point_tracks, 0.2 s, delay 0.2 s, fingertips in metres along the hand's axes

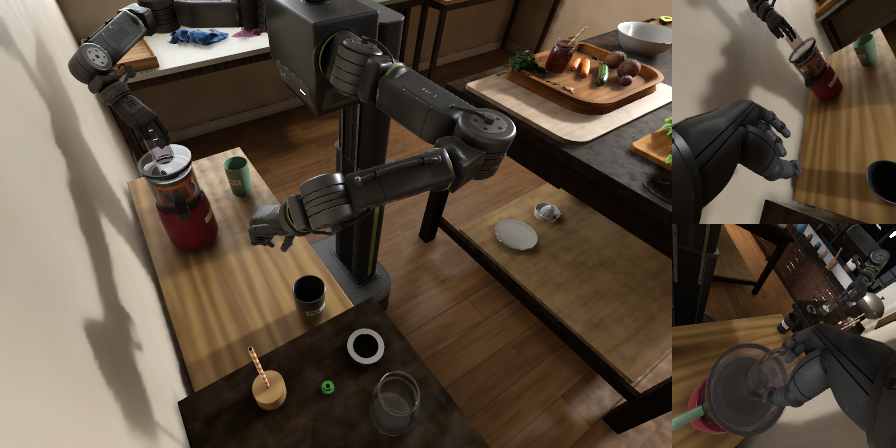R -457 -213 916, 1 67 75, 87 36 -33, 45, tips 12 9 105, 21 67 105, 5 67 105, -9 35 47, -18 36 43. L -118 32 677, -13 63 76, 90 40 -17, 21, tips 12 -16 104, 17 -61 105, 4 -38 98, -8 -34 55, -18 -33 50. Base. Camera 887, 0 -68 -73
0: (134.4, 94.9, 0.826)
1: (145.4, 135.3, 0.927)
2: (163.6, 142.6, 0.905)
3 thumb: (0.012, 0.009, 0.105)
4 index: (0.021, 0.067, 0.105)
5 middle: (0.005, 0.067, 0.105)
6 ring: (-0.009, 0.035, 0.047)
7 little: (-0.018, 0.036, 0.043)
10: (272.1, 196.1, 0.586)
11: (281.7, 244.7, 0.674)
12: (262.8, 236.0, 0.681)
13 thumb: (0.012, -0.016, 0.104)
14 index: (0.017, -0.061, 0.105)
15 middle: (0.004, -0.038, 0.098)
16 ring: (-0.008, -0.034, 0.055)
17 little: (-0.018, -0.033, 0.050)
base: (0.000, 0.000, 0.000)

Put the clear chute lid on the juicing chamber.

0: (135.5, 97.3, 0.831)
1: (147.6, 138.1, 0.928)
2: (161.7, 143.9, 0.912)
3 thumb: (0.015, 0.043, 0.096)
4 index: (0.019, 0.049, 0.101)
5 middle: (0.004, 0.050, 0.100)
7 little: (-0.018, 0.035, 0.043)
10: (272.4, 196.0, 0.586)
11: (281.9, 244.6, 0.674)
12: (263.1, 235.9, 0.681)
15 middle: (0.004, -0.037, 0.097)
